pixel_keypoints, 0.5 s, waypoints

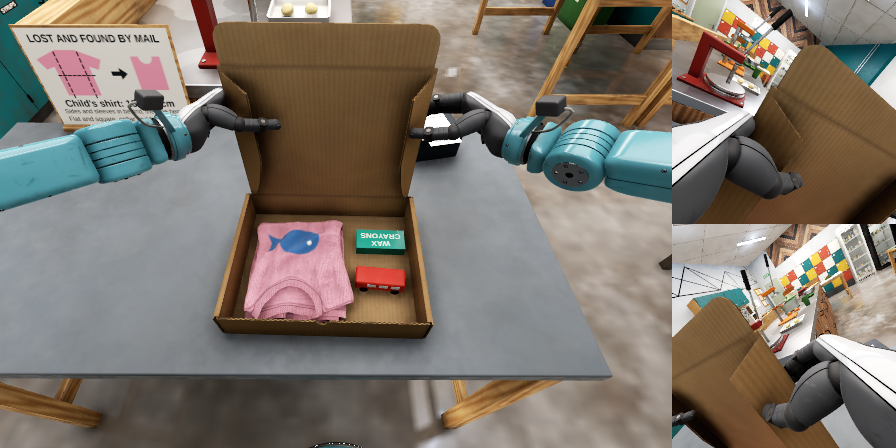R 129 -159 522, -96 9 26, 9 -79 61, 32, tips 15 23 124, 21 69 126, 4 70 125. L -103 -169 528, 96 7 27, 12 78 -61, 16, tips 15 -31 125, 21 -62 126, 4 -63 126. Base. Head 0 52. Camera 559, 0 -62 -79

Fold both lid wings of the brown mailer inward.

R656326501575362501573333501t501501501i500500500m500500500 L354321500435349503435332497t500499500i500502500m500501500 B500500500
